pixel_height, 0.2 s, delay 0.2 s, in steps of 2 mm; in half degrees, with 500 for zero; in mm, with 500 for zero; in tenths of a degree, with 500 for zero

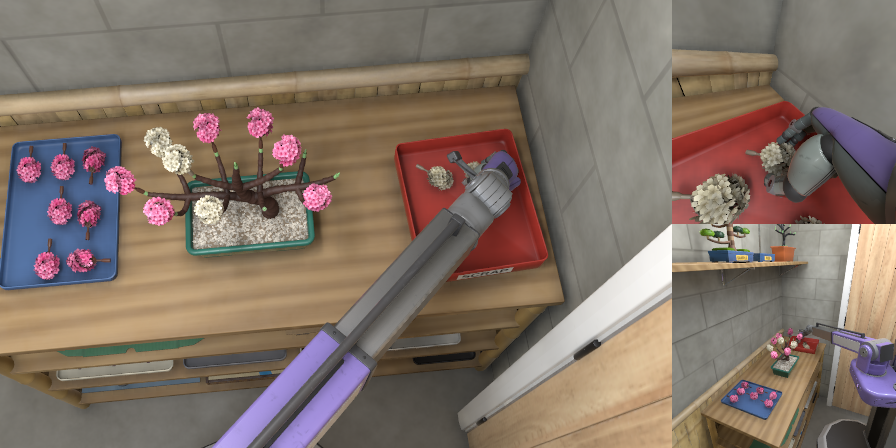R 295 1278 661, -24 93 29, 78 0 63, 43, tips 16 15 122, 24 73 123, 7 73 123, -8 28 65, -17 31 57. Base. Camera 2053, 0 92 39, 100 0 0

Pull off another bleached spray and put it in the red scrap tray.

R479171388500500500511t500493499i500507500m500508499r500500503l500500503 B500500500
